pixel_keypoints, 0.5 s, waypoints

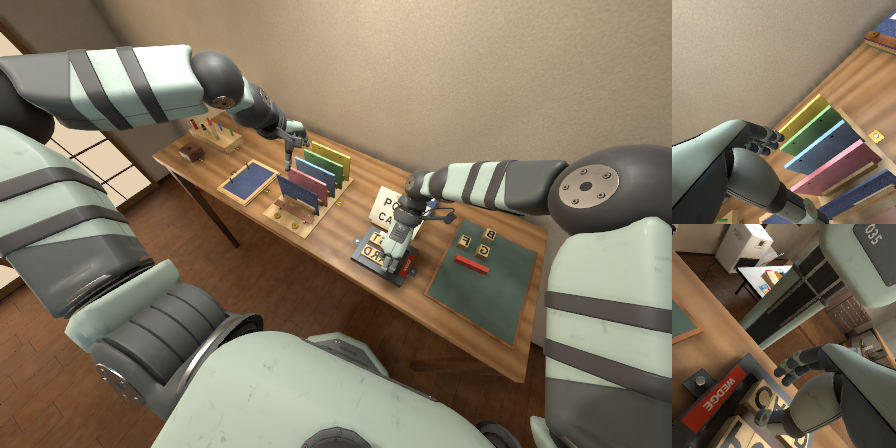R 147 92 579, 1 57 82, -54 70 -47, 39, tips 12 14 105, 20 65 106, 5 65 105, -8 34 55. L -99 -177 573, 0 54 84, -37 78 -50, 81, tips 13 10 103, 18 -89 104, 3 -89 105, -11 -90 102. Base. Camera 591, 0 -54 -84

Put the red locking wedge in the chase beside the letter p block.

R568508471561537472553560477t500500500i499501500m500499500r500500500 L452328500451415500469378500 B500500500
